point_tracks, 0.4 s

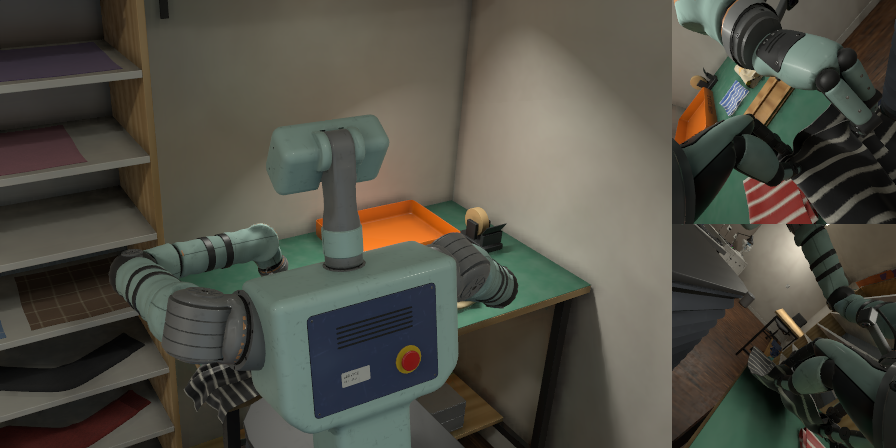R -76 247 1612, -36 90 24, -80 -17 -57, 0, tips 12 42 103, 17 52 106, 4 53 104. L -110 207 1687, -23 92 33, -85 -2 -52, 0, tips 13 -26 104, 17 -38 104, 3 -36 104. Base. Camera 1013, 2 -90 -44
0: (319.1, 289.7, 1.584)
1: (302.8, 340.0, 1.618)
2: (295.0, 339.2, 1.607)
3: (0.012, 0.042, 0.103)
4: (0.017, 0.052, 0.106)
5: (0.004, 0.053, 0.104)
10: (297.1, 267.8, 1.648)
11: (281.6, 316.6, 1.682)
12: (289.6, 316.2, 1.692)
13: (0.013, -0.026, 0.104)
14: (0.017, -0.038, 0.104)
15: (0.003, -0.036, 0.104)
base: (0.000, 0.000, 0.000)

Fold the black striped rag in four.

0: (327.0, 295.9, 1.603)
1: (309.4, 345.4, 1.636)
2: (301.8, 344.4, 1.624)
3: (0.015, 0.055, 0.097)
4: (0.017, 0.040, 0.101)
5: (0.004, 0.052, 0.103)
10: (306.9, 274.5, 1.670)
11: (289.0, 322.4, 1.700)
12: (296.8, 322.4, 1.711)
13: (0.014, -0.041, 0.099)
14: (0.016, -0.028, 0.099)
15: (0.004, -0.032, 0.102)
